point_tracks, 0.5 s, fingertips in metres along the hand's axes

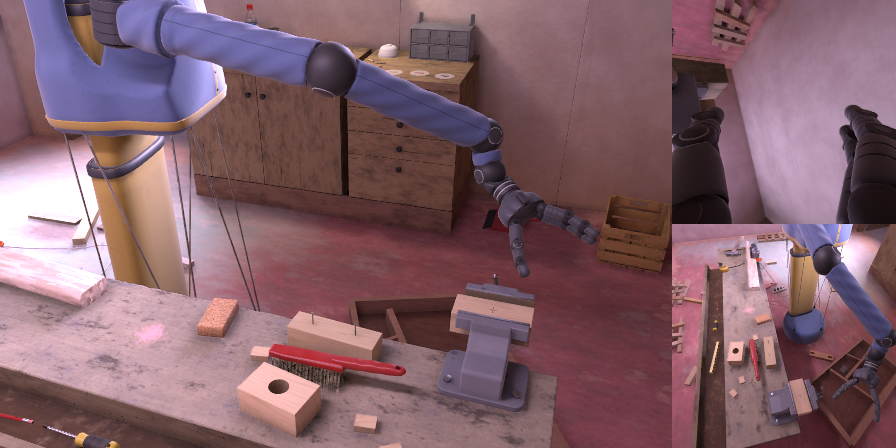R 503 62 1426, 44 72 -54, 89 -44 15, 152, tips 0 -92 177, 15 90 178, -15 91 178. Camera 1775, -3 -87 -49
0: (523.7, 212.8, 1.491)
1: (523.6, 267.1, 1.414)
2: (586.8, 233.6, 1.439)
3 thumb: (0.000, -0.092, 0.177)
4 index: (0.015, 0.090, 0.178)
5 middle: (-0.015, 0.091, 0.178)

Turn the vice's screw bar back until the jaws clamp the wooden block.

0: (517.8, 232.9, 1.485)
1: (519.3, 285.8, 1.397)
2: (582.0, 251.5, 1.428)
3 thumb: (0.000, -0.091, 0.176)
4 index: (0.015, 0.091, 0.178)
5 middle: (-0.015, 0.090, 0.178)
